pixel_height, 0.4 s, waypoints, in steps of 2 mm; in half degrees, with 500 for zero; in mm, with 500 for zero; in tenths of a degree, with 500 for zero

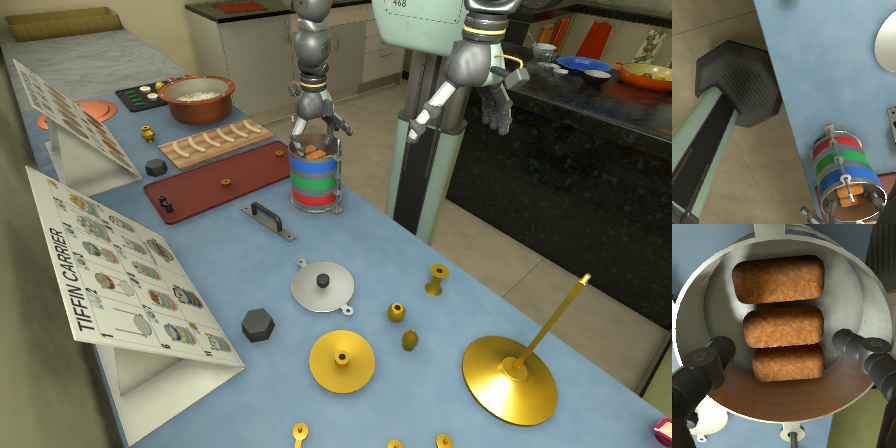R -45 432 780, 0 100 1, 72 0 70, 65, tips 0 -42 145, 23 99 132, 0 40 146, -23 103 129. L 217 275 559, 0 100 1, -94 0 -34, 126, tips 0 86 139, 23 -84 140, 0 -84 140, -23 -84 140. Base. Camera 1456, 1 67 75, 100 -2 0

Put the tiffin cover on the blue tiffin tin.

R305119548500500500499i500504496m500500500r500500500 L455130591500500500500t500500499i500499500m500500500r500500500 B500500500
